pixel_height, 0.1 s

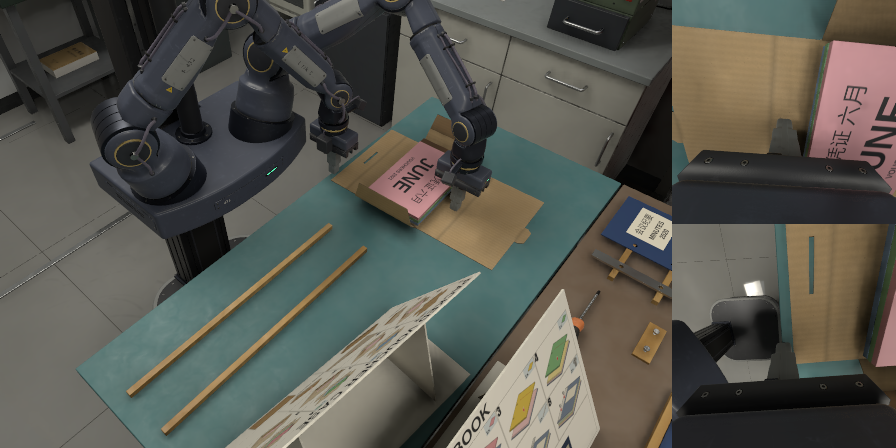R -6 886 999, 0 100 0, 77 0 -63, 0. L 275 888 873, 0 100 -1, -77 0 64, 0. Base. Camera 902, 0 74 67, 100 0 0

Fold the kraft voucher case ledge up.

R334169010 L454205009500500500500 B500500500
